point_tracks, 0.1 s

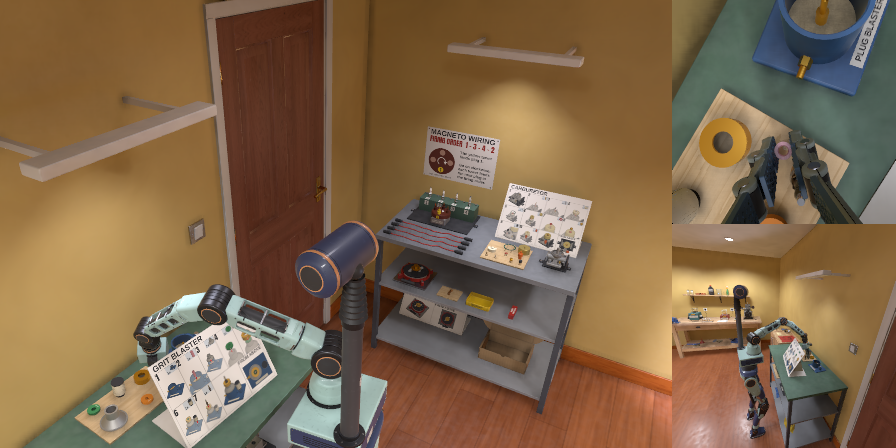R -639 535 1976, -8 68 73, 98 -8 18, 15. Base. Camera 2307, 1 -88 -48
0: (153.7, 353.7, 1.889)
1: (153.9, 371.0, 1.973)
2: (164.0, 369.8, 1.979)
base: (0.000, 0.000, 0.000)

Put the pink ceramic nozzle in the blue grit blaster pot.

0: (152.8, 349.0, 1.878)
1: (155.3, 366.3, 1.964)
2: (161.0, 365.6, 1.968)
